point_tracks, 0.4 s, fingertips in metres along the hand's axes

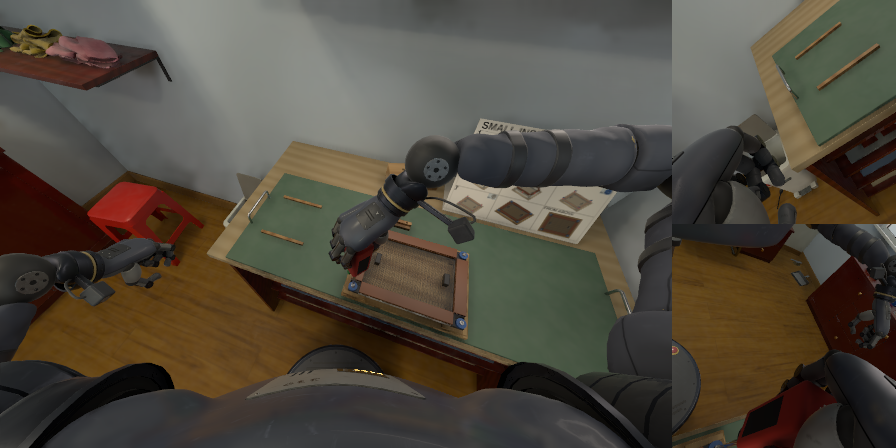R 45 67 452, -2 55 84, -90 35 -25, 36, tips 13 21 124, 20 71 125, 4 73 125, -13 62 120, -28 67 109. L -404 111 529, 1 57 82, -29 78 -55, 8, tips 17 -30 107, 18 -63 108, 6 -44 74, -10 -40 66, -21 -39 59. Base. Head 0 55. Camera 1455, 0 -57 -82
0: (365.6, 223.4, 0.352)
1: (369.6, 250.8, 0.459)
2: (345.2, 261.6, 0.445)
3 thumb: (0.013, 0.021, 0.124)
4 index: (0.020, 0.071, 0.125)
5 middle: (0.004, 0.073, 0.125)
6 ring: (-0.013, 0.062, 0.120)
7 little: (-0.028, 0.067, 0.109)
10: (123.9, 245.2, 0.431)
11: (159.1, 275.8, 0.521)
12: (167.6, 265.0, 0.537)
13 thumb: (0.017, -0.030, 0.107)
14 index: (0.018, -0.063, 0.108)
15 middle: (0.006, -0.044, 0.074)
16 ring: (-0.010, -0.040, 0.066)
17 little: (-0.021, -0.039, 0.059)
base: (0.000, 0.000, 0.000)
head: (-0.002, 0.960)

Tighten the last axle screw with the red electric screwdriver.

0: (364.8, 227.2, 0.361)
1: (365.7, 254.6, 0.466)
2: (348.3, 262.3, 0.456)
3 thumb: (0.015, 0.060, 0.109)
4 index: (0.020, 0.047, 0.118)
5 middle: (0.004, 0.058, 0.120)
6 ring: (-0.012, 0.059, 0.119)
10: (123.8, 245.3, 0.430)
11: (159.1, 275.8, 0.521)
12: (167.5, 265.2, 0.536)
16 ring: (-0.010, -0.040, 0.065)
17 little: (-0.021, -0.040, 0.059)
